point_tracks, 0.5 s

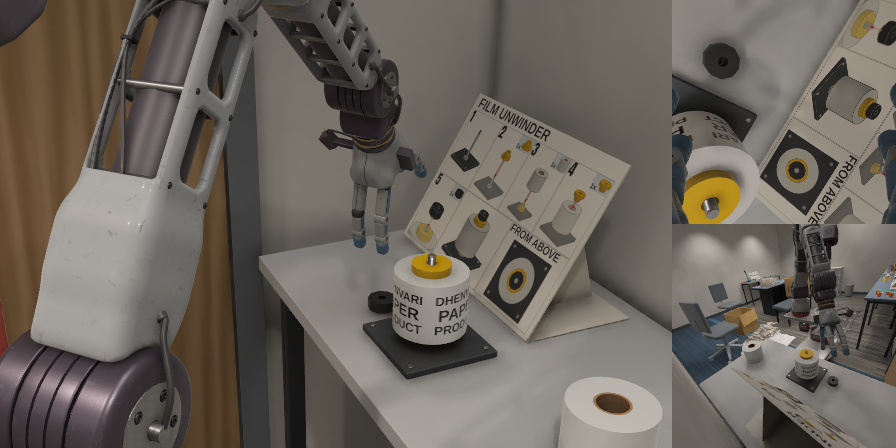R 83 -29 1301, 20 59 78, 42 -77 48, 126, tips 19 -74 146, 18 75 146, -18 74 147, -18 -74 147. Base. Camera 691, 0 -91 -41
0: (377.1, 151.2, 1.208)
1: (370.3, 241.2, 1.266)
2: (408.2, 167.9, 1.336)
3: (0.019, -0.074, 0.146)
4: (0.018, 0.075, 0.146)
5: (-0.018, 0.074, 0.147)
6: (-0.018, -0.074, 0.147)
base: (0.000, 0.000, 0.000)

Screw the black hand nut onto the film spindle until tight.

0: (383.8, 181.7, 1.293)
1: (346.9, 266.8, 1.306)
2: (417.2, 237.9, 1.387)
6: (-0.018, -0.073, 0.147)
